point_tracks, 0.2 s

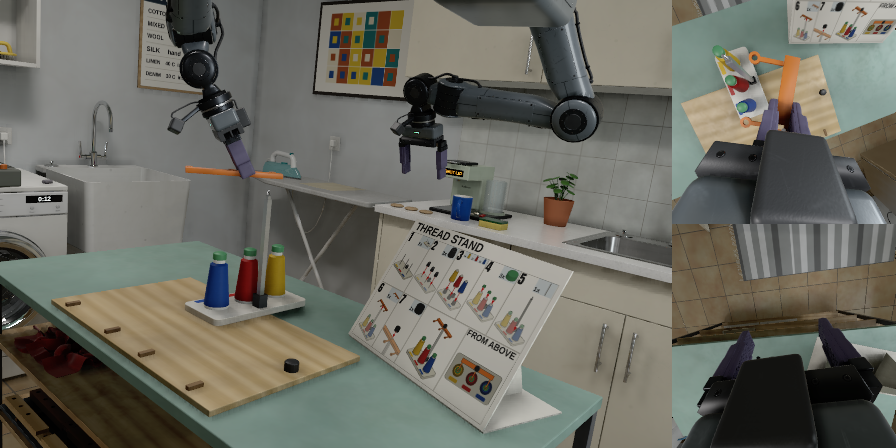R 225 -137 1490, 9 91 40, 77 19 -60, 94. L -179 -107 1148, 36 88 31, 30 20 -93, 19. Base. Camera 1280, 10 -98 -19
0: (421.1, 124.1, 1.442)
1: (403.7, 166.8, 1.525)
2: (442.0, 172.9, 1.456)
10: (218.7, 112.3, 1.111)
11: (246.0, 170.2, 1.130)
12: (243.0, 168.0, 1.166)
base: (0.000, 0.000, 0.000)

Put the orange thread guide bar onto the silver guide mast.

0: (421.1, 124.0, 1.442)
1: (403.7, 166.7, 1.525)
2: (442.0, 172.8, 1.456)
10: (228.2, 113.0, 1.141)
11: (253.5, 168.4, 1.178)
12: (250.4, 167.2, 1.195)
